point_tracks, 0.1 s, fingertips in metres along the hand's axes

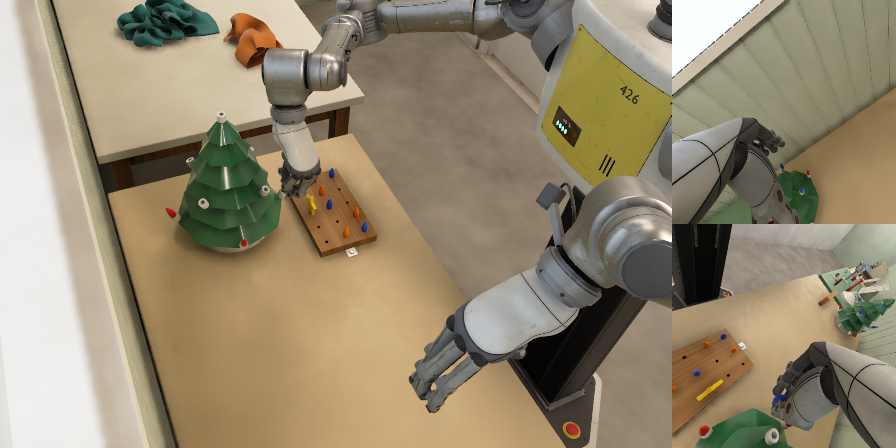R -91 -79 1233, -36 51 78, 52 80 -28, 5, tips 16 38 134, 26 61 135, 6 58 135, -11 45 63. L 149 154 701, -5 66 75, 91 -28 31, 104, tips 9 10 133, 25 -112 135, 6 -113 135, -11 -113 131. Base. Camera 1059, 6 -66 -75
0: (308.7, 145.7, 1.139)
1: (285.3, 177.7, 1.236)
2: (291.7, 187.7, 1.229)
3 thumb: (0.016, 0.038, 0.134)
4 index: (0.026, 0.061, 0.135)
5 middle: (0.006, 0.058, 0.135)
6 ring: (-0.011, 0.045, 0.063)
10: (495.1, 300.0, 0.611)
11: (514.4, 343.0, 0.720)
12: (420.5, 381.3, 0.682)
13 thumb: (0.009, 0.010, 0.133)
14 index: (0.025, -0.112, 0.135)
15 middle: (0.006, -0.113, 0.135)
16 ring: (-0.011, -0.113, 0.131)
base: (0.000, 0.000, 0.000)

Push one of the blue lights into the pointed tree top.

0: (298.5, 141.6, 1.132)
1: (272.8, 172.3, 1.228)
2: (277.7, 180.8, 1.223)
3 thumb: (0.016, 0.045, 0.132)
4 index: (0.024, 0.055, 0.133)
5 middle: (0.006, 0.057, 0.134)
6 ring: (-0.011, 0.046, 0.062)
10: (495.1, 300.1, 0.611)
11: (514.4, 343.0, 0.720)
12: (420.4, 381.3, 0.682)
